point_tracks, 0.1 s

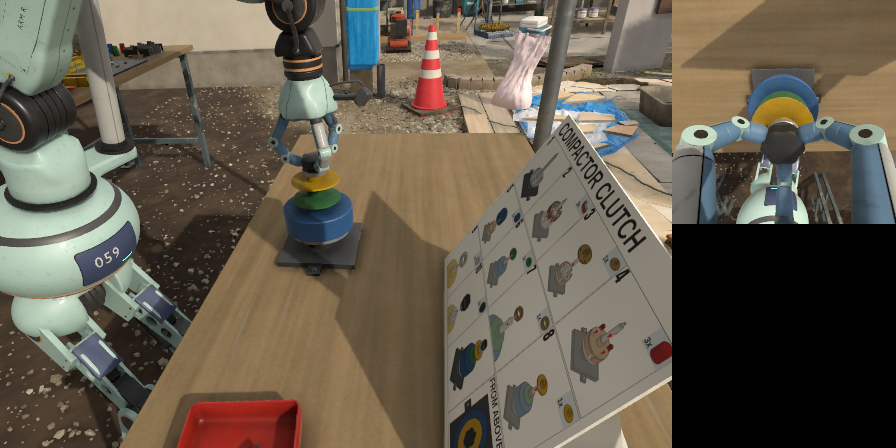R -38 -100 762, 7 85 52, -63 45 -64, 36, tips 0 -27 132, 22 11 132, -22 13 132. Base. Camera 480, -6 -85 -52
0: (305.3, 93.8, 0.699)
1: (323.4, 158.5, 0.780)
2: (301.8, 170.4, 0.744)
3: (0.000, -0.027, 0.132)
4: (0.022, 0.011, 0.132)
5: (-0.022, 0.013, 0.132)
base: (0.000, 0.000, 0.000)

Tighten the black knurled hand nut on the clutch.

0: (305.1, 93.5, 0.700)
1: (323.3, 161.3, 0.770)
2: (301.6, 167.0, 0.755)
3: (0.000, -0.014, 0.125)
4: (0.001, 0.001, 0.117)
5: (-0.001, 0.001, 0.118)
